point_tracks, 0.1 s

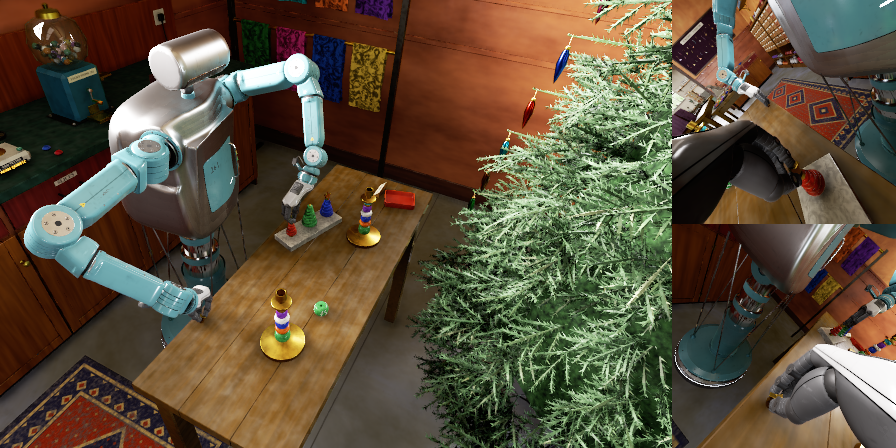R -384 259 1191, -6 76 64, 29 -60 75, 2, tips 15 37 124, 24 52 126, 6 55 124. L -147 -20 1419, -5 76 65, 56 -52 65, 5, tips 20 -36 124, 23 -58 125, 6 -53 122. Base. Camera 1010, 6 -76 -64
0: (193.1, 285.9, 1.114)
1: (197.6, 317.1, 1.183)
2: (201.7, 311.3, 1.199)
3: (0.015, 0.037, 0.124)
4: (0.024, 0.052, 0.126)
5: (0.006, 0.055, 0.124)
10: (291.2, 188.2, 1.342)
11: (293.9, 215.2, 1.427)
12: (289.4, 218.9, 1.411)
13: (0.020, -0.036, 0.124)
14: (0.023, -0.058, 0.125)
15: (0.006, -0.053, 0.122)
base: (0.000, 0.000, 0.000)

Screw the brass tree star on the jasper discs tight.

0: (193.1, 285.8, 1.113)
1: (197.9, 316.8, 1.183)
2: (201.6, 311.4, 1.198)
3: (0.017, 0.047, 0.121)
4: (0.022, 0.046, 0.124)
5: (0.006, 0.052, 0.122)
10: (291.5, 188.2, 1.342)
11: (293.7, 214.9, 1.429)
12: (289.9, 219.6, 1.408)
13: (0.020, -0.034, 0.124)
14: (0.023, -0.061, 0.125)
15: (0.006, -0.055, 0.122)
